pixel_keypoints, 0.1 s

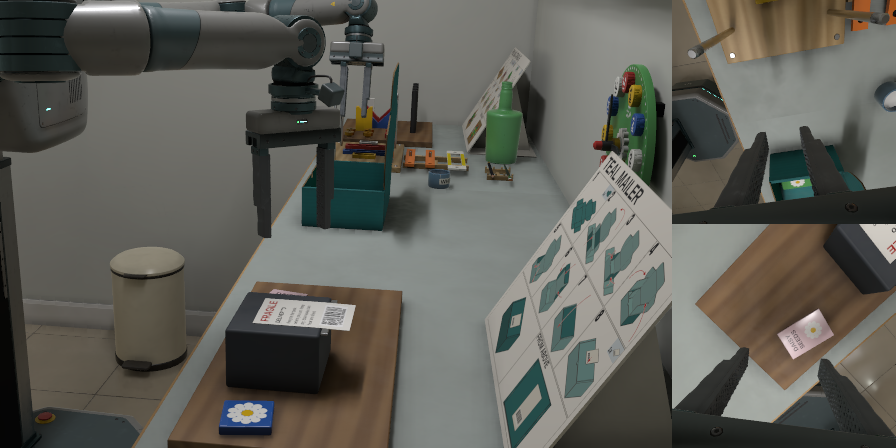R -60 0 1190, -1 97 26, -85 13 -50, 86. L 42 -271 1981, -7 100 -4, 99 6 -12, 40. Base. Camera 1332, 3 -95 -30

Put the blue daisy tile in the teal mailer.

R448394432485520429412531436 L520258500 B500500500
